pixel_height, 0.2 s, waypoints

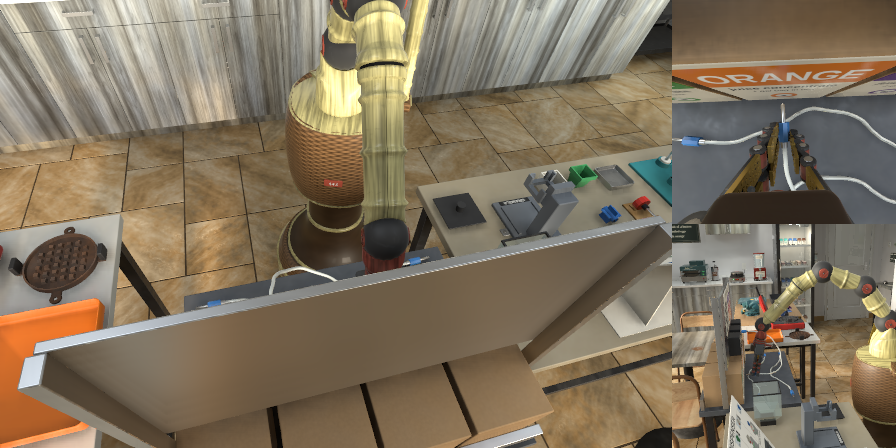R 119 814 355, 5 98 -19, -97 0 -25, 17. Base. Camera 876, 3 78 62, 100 -4 0

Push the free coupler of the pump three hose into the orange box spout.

R375331063500500500483 B500499500
